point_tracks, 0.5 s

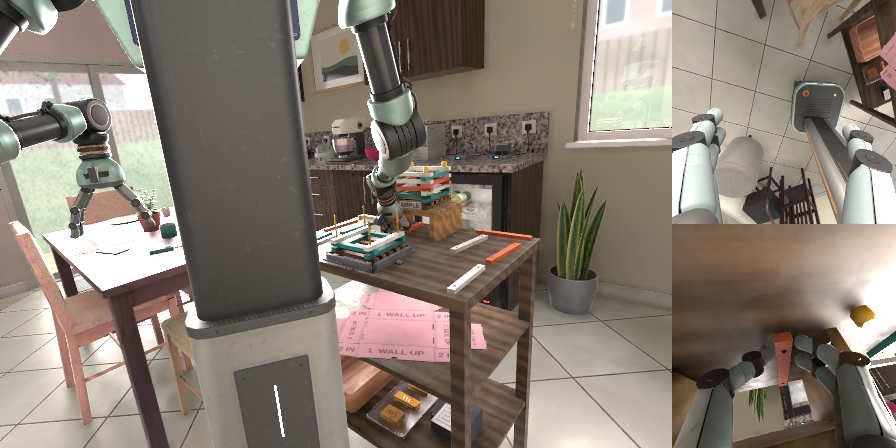R 212 23 1263, 32 66 68, -75 -26 61, 23, tips 0 -20 146, 12 19 147, -12 20 147. L -497 4 811, 9 96 25, 97 -15 21, 126, tips 0 75 145, 12 -74 147, -12 -74 147. Base. Camera 385, -9 -96 -26
0: (388.4, 205.6, 1.181)
1: (401.4, 231.2, 1.250)
2: (390.9, 227.9, 1.276)
3: (0.000, -0.020, 0.146)
4: (0.012, 0.019, 0.147)
5: (-0.012, 0.020, 0.147)
10: (98.7, 171.0, 0.781)
11: (147.7, 219.8, 0.827)
12: (76.0, 229.7, 0.796)
13: (0.000, 0.075, 0.145)
14: (0.012, -0.074, 0.147)
15: (-0.012, -0.074, 0.147)
base: (0.000, 0.000, 0.000)

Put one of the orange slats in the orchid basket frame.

0: (388.6, 205.8, 1.182)
1: (399.9, 230.9, 1.254)
2: (392.7, 228.6, 1.272)
3: (0.000, -0.015, 0.144)
4: (0.012, 0.015, 0.146)
5: (-0.012, 0.015, 0.146)
10: (98.8, 170.9, 0.781)
11: (147.8, 219.7, 0.827)
12: (76.1, 229.6, 0.796)
